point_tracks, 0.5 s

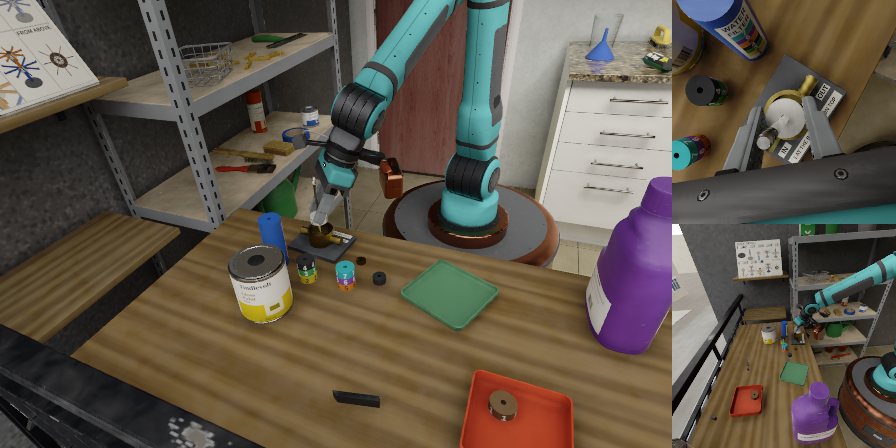R -39 -25 845, -36 82 45, -22 -54 81, 34. Camera 542, -9 -82 -57
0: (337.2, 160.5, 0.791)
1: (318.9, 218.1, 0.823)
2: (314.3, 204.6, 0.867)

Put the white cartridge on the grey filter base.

0: (338.4, 172.9, 0.807)
1: (320.2, 228.1, 0.842)
2: (316.1, 216.1, 0.881)
